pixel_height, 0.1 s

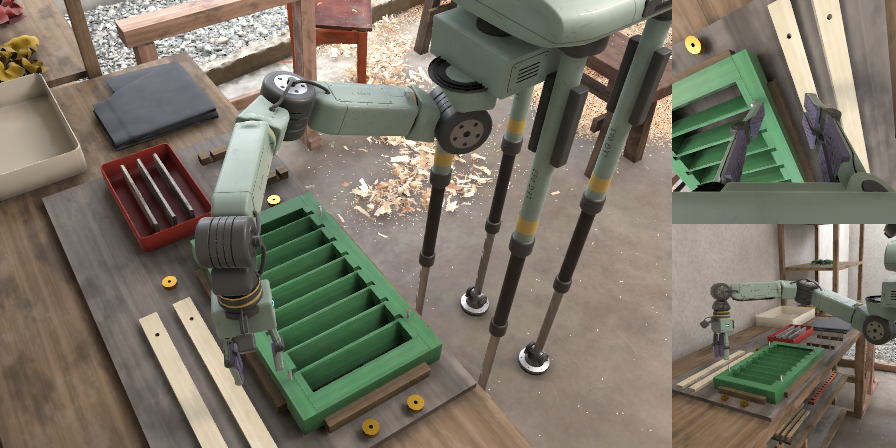R -125 859 559, 8 99 -11, -98 6 -18, 50. Base. Camera 981, 0 71 71, 100 0 0

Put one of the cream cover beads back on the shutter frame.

R244388096508466510500
